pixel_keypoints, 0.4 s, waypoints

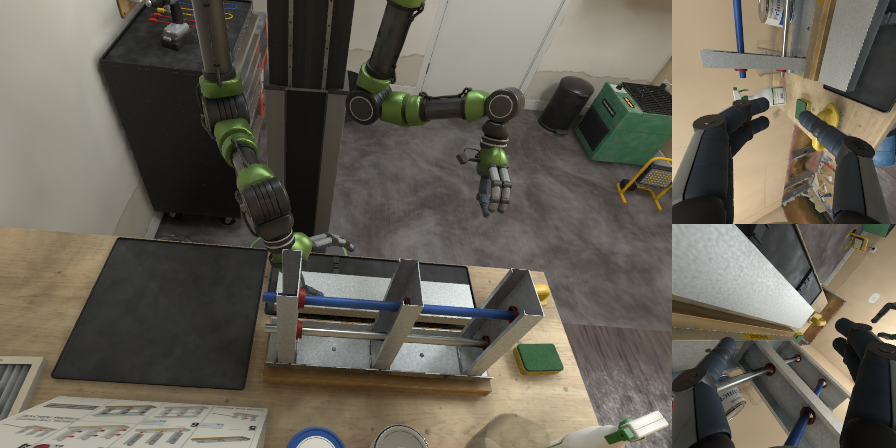R -9 102 881, 70 38 61, 50 -87 -4, 110, tips 0 -64 146, 12 63 147, -12 63 147. L 358 -36 921, -7 97 -21, -7 21 98, 32, tips 0 25 145, 12 -24 147, -12 -24 147. Base. Camera 1801, 10 -64 -76

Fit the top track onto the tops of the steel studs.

R520543548529623522534545609t500500500i500500500m500500500 L653402501t500500500i500500500m500500500 B500500500
